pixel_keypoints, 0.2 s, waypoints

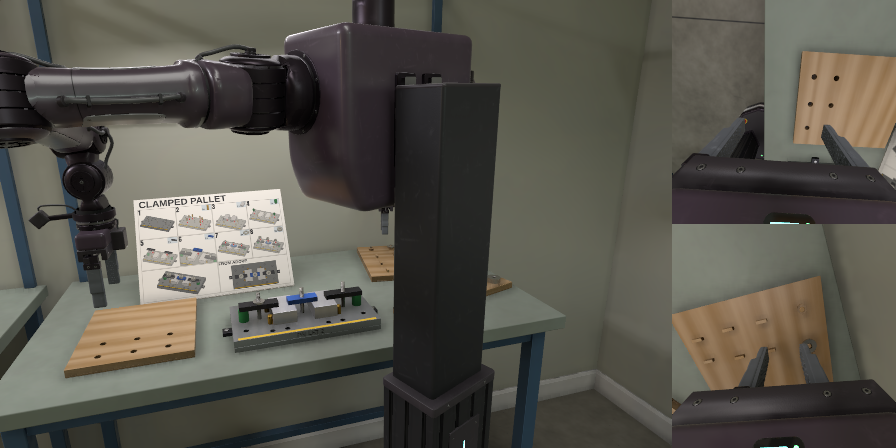R 163 16 1508, 2 96 26, 3 -26 96, 40. L -430 121 842, 2 96 26, -25 -25 94, 102. Base. Camera 525, -2 -96 -27

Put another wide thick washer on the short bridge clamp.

R555459532556513532554506531 L262503500 B500500500
